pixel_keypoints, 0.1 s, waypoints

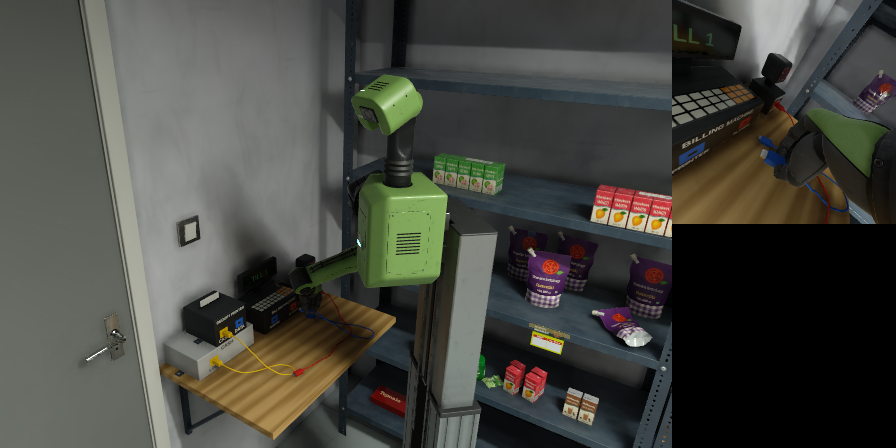R -101 303 1795, -5 87 48, 34 -44 83, 10, tips 14 33 124, 21 60 126, 4 56 125, -13 53 122. Base. Camera 1057, 1 -93 -38

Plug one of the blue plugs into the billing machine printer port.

R472583485470627489473623483t503523492i499483494m500492497r500497500 B500500500
